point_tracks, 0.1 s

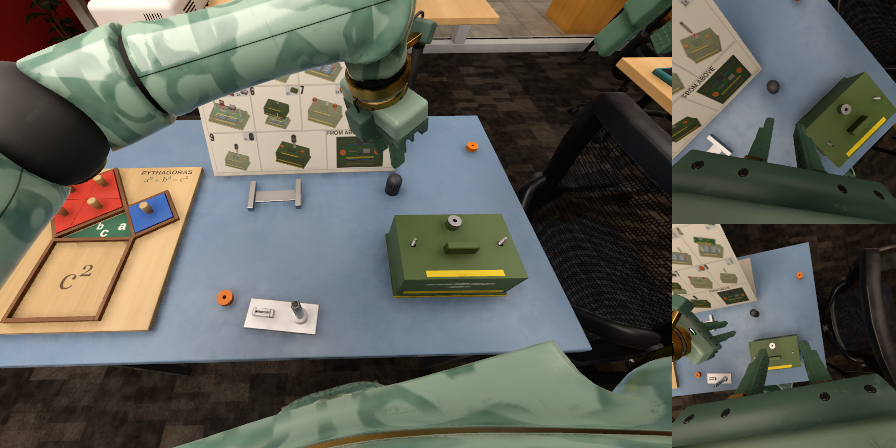R 264 -162 231, -3 23 97, 100 -8 5, 44. L 83 -112 420, 26 37 89, 57 69 -45, 29. Base. Camera 469, 0 -54 -84
0: (968.9, -225.3, 0.114)
1: (608.4, 35.0, 0.229)
2: (678.6, 31.9, 0.232)
10: (379.2, 88.8, 0.313)
11: (398.7, 160.2, 0.410)
12: (378.3, 142.4, 0.431)
base: (0.000, 0.000, 0.000)

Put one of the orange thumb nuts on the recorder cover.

0: (905.0, -182.7, 0.128)
1: (595.5, 43.6, 0.243)
2: (662.0, 40.6, 0.246)
10: (379.3, 89.1, 0.313)
11: (398.8, 160.3, 0.410)
12: (378.5, 142.5, 0.431)
